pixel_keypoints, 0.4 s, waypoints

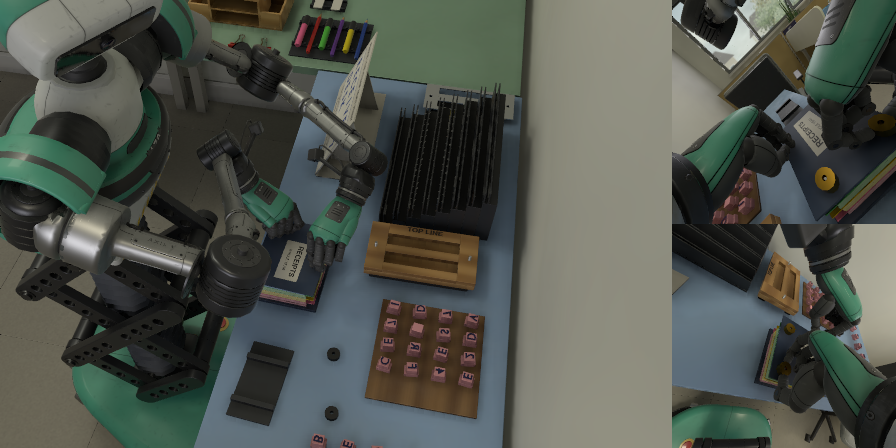R -116 9 1412, -2 60 80, 90 35 -24, 7, tips 15 30 106, 18 62 107, 6 43 68, -10 40 61, -21 40 55. L -35 75 1342, -17 81 55, 48 -42 77, 0, tips 13 -43 118, 24 -49 125, 3 -47 123, -10 -42 60, -21 -40 54. Base. Camera 1184, 0 -61 -79

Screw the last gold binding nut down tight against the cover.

R441447502436504499452505503t501495500i499503500m500500500r500500500l500500500 L491484504484555506477564503t497502500i500501500m499495503r500500500l500499500 B500500500
